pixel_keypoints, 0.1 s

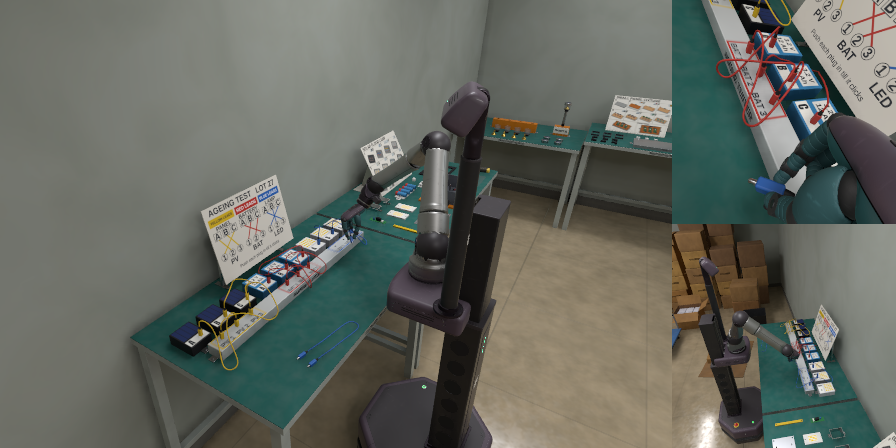R 64 51 1810, 4 95 31, -97 10 -20, 0, tips 16 36 125, 16 59 126, 6 44 65, -10 41 58, -22 40 53. Base. Camera 1040, 0 -88 -47

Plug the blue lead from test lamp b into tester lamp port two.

R511468519512503535509503536t500509497i501493498m500500499r500501499l500501499
